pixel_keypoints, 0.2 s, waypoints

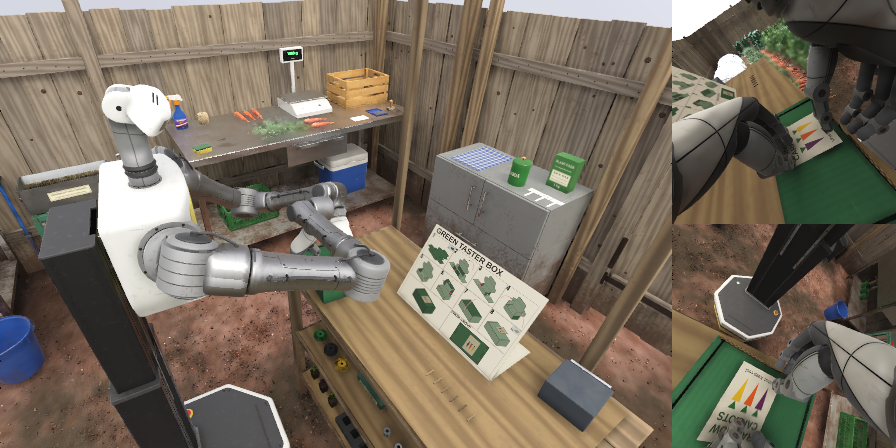R -85 135 1295, 28 59 76, -89 46 -3, 16, tips 16 34 134, 25 66 135, 6 66 135, -11 67 131. L 0 122 1329, -13 85 50, -44 -50 74, 16, tips 16 -34 134, 25 -67 136, 7 -66 135, -12 -68 131. Base. Camera 1822, 0 -82 -57

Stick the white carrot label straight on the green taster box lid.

R463528495480552495469561495t499499500i500502500m500502500r500502500 L503509502496546505501557499t500500500i500500500m500486505 B500500500
